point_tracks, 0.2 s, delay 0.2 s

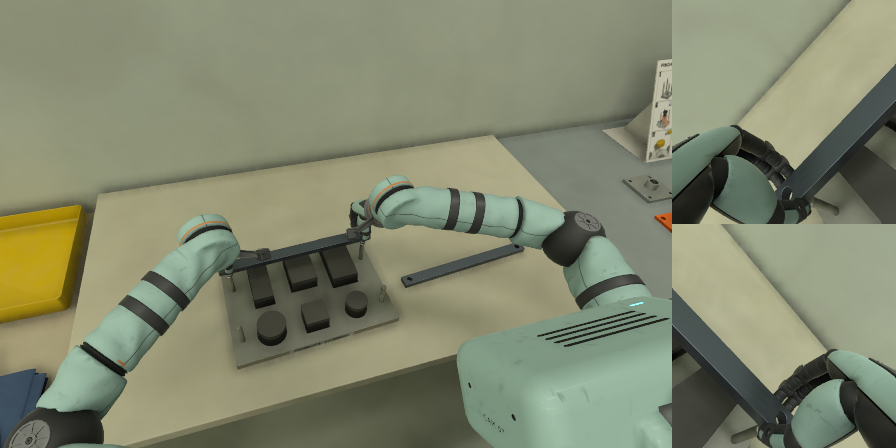R 51 21 843, -3 69 72, -33 -69 64, 19, tips 13 24 104, 17 55 105, 3 56 105. L -212 82 775, -3 69 72, 32 69 -65, 19, tips 14 -24 104, 17 -56 105, 4 -56 104. Base. Camera 1583, 3 -69 -72
0: (363.5, 191.0, 0.756)
1: (362.4, 239.4, 0.830)
2: (355.7, 226.6, 0.855)
3: (0.013, 0.024, 0.104)
4: (0.017, 0.055, 0.105)
5: (0.003, 0.056, 0.105)
10: (215.6, 222.6, 0.689)
11: (228.7, 272.5, 0.762)
12: (225.7, 257.5, 0.788)
13: (0.014, -0.024, 0.104)
14: (0.017, -0.056, 0.105)
15: (0.004, -0.056, 0.104)
base: (0.000, 0.000, 0.000)

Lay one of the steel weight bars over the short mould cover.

0: (364.3, 198.6, 0.770)
1: (361.9, 243.1, 0.849)
2: (357.8, 235.1, 0.865)
3: (0.014, 0.041, 0.098)
4: (0.017, 0.045, 0.102)
5: (0.004, 0.048, 0.102)
10: (218.9, 229.8, 0.703)
11: (230.7, 275.2, 0.782)
12: (228.9, 266.0, 0.797)
13: (0.015, -0.041, 0.099)
14: (0.017, -0.044, 0.102)
15: (0.004, -0.051, 0.102)
